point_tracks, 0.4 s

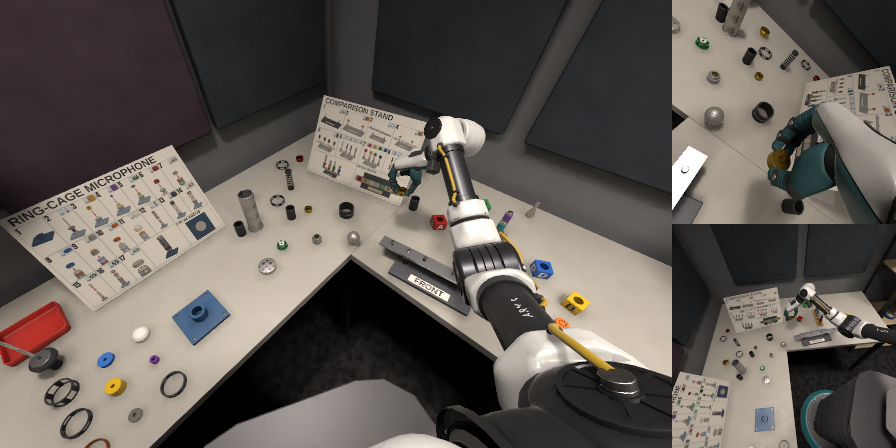R 189 -99 801, 0 66 75, -81 -44 39, 19, tips 15 28 125, 24 61 126, 6 64 126, -10 43 56, -22 41 51. Base. Head -18 48. Camera 736, 0 -67 -75
0: (409.2, 152.8, 0.710)
1: (407.3, 191.2, 0.793)
2: (394.9, 185.8, 0.808)
3: (0.015, 0.028, 0.125)
4: (0.024, 0.061, 0.126)
5: (0.006, 0.064, 0.126)
6: (-0.010, 0.043, 0.056)
7: (-0.022, 0.041, 0.051)
base: (0.000, 0.000, 0.000)
head: (-0.315, 0.839)

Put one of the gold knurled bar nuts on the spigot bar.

0: (408.6, 152.7, 0.711)
1: (404.4, 190.0, 0.796)
2: (396.7, 186.6, 0.806)
3: (0.017, 0.044, 0.121)
4: (0.022, 0.051, 0.122)
5: (0.006, 0.057, 0.123)
7: (-0.021, 0.041, 0.051)
base: (-0.021, -0.003, -0.059)
